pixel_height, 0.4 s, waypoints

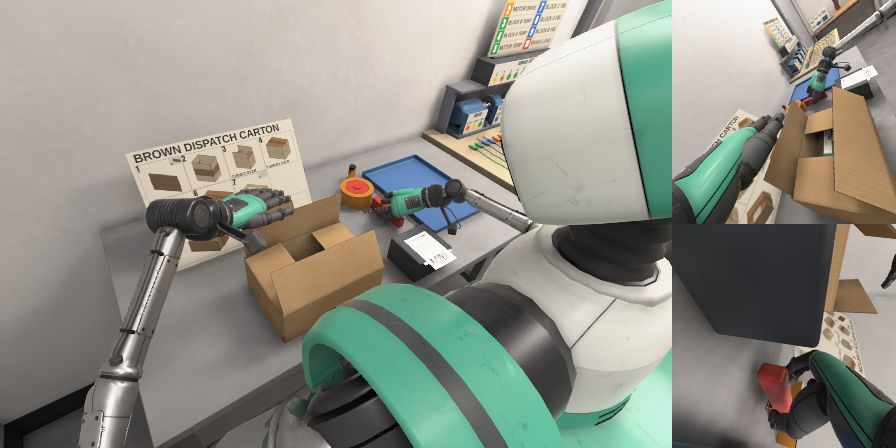R 202 658 817, -36 64 68, -88 1 -47, 38, tips 15 20 124, 23 73 125, 6 73 125, -10 40 66, -21 39 60. L -117 477 480, 8 97 22, -41 24 -88, 30, tips 55 -104 74, 27 -144 96, 5 -153 102, -17 -145 97, -39 -123 85. Base. Camera 692, 5 66 75, 100 -7 0

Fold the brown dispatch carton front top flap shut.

R386209034500499500487t500506500i501492500m500493500r500500500l500500501 L258238214500500500499t500500501i500500500m500500500r500500500l500501500 B500500500
